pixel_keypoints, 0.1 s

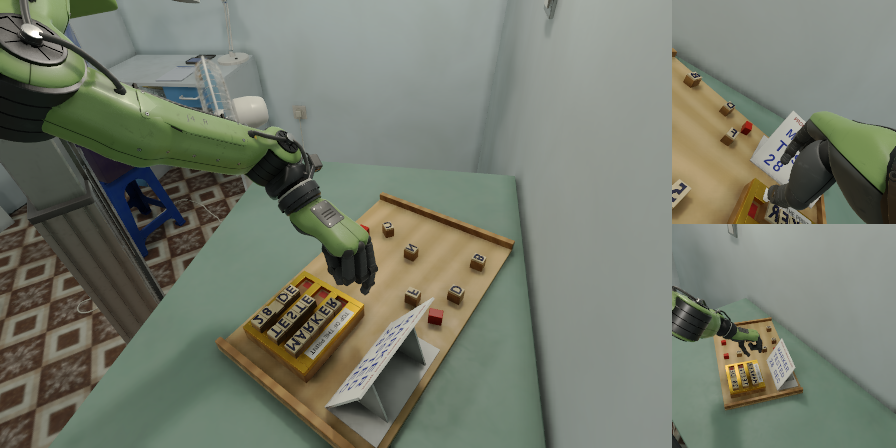R 24 89 583, 15 88 45, 76 19 -62, 19, tips 16 23 125, 15 70 126, 7 44 71, -10 40 63. Base. Camera 1361, -8 -76 -64

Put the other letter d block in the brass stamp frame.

R531470506529572500550582499t500500500i500500500m500500502r500500503
